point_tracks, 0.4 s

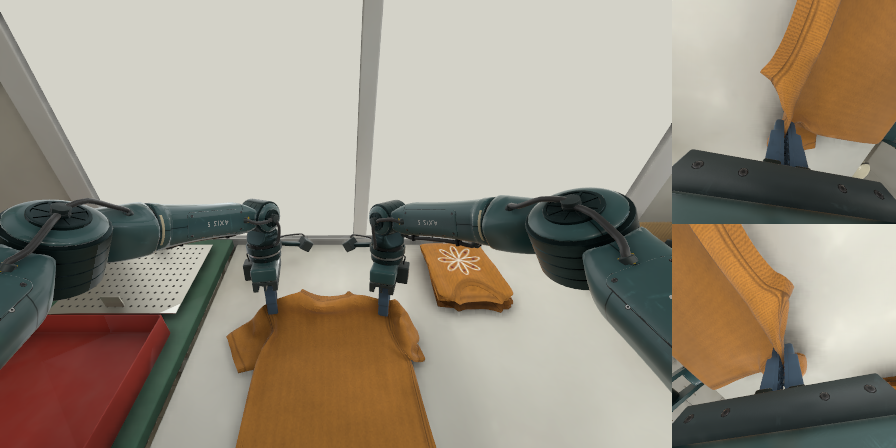R 104 182 637, 1 93 36, 31 -34 89, 4. L -137 179 639, 5 94 35, 11 34 -93, 3. Base. Head 0 35. Camera 1357, 0 -82 -57
0: (385.8, 257.8, 0.595)
1: (381.9, 310.6, 0.627)
2: (383.7, 304.0, 0.648)
10: (264.7, 255.9, 0.598)
11: (271.5, 308.8, 0.628)
12: (272.4, 302.5, 0.650)
base: (0.000, 0.000, 0.000)
head: (-0.001, 0.611)

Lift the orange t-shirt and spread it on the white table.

0: (387.4, 263.6, 0.608)
1: (381.9, 313.8, 0.645)
2: (382.8, 306.3, 0.667)
10: (266.3, 261.5, 0.611)
11: (273.5, 311.9, 0.646)
12: (274.8, 304.6, 0.669)
